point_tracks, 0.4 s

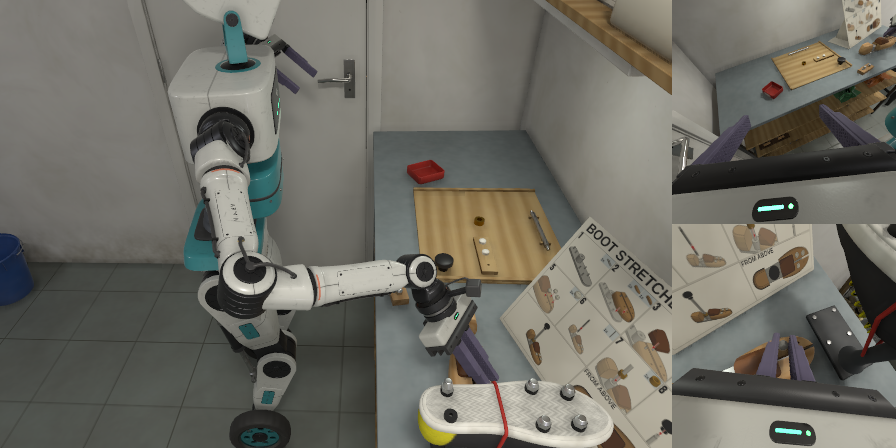R 286 294 883, 56 81 17, -56 52 -65, 17. L -100 -450 1466, 78 62 12, -36 59 -73, 128. Base. Camera 843, -4 -80 -60
0: (453.8, 329.8, 0.863)
1: (490.2, 371.8, 0.895)
2: (483.4, 386.3, 0.871)
10: (272.8, 53.8, 1.451)
11: (293.2, 88.2, 1.412)
12: (312.4, 70.9, 1.519)
base: (0.000, 0.000, 0.000)

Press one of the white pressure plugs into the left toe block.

0: (453.1, 333.9, 0.869)
1: (487.8, 378.9, 0.895)
2: (484.2, 386.7, 0.882)
